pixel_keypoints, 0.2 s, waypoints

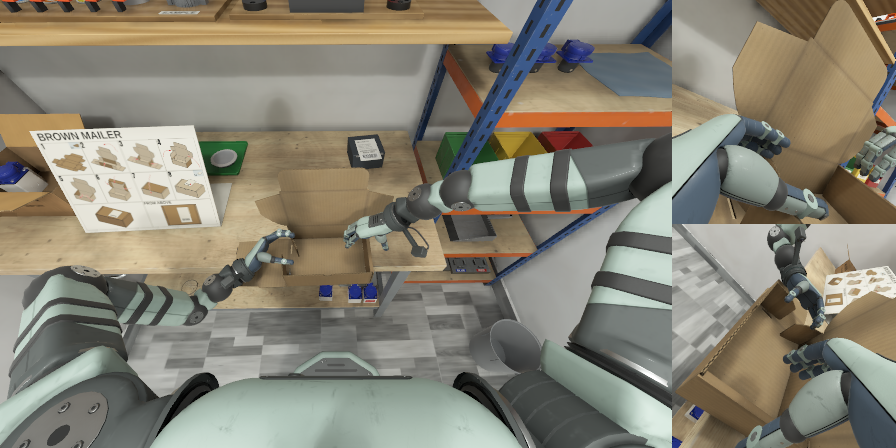R 78 55 610, 1 56 83, -99 -10 8, 81, tips 13 -10 103, 18 88 104, 4 89 105, -11 89 102. L -123 65 633, 100 0 6, 2 94 -35, 62, tips 15 -2 107, 18 -76 106, 4 -77 105, -6 -79 102. Base. Head 0 56. Camera 1545, 0 -56 -83

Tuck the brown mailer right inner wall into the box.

R535491502t500500500i500500500m500500500r500500500 L407536508452561506454512512t498500500i500500500m499499500r495498500 B500500500
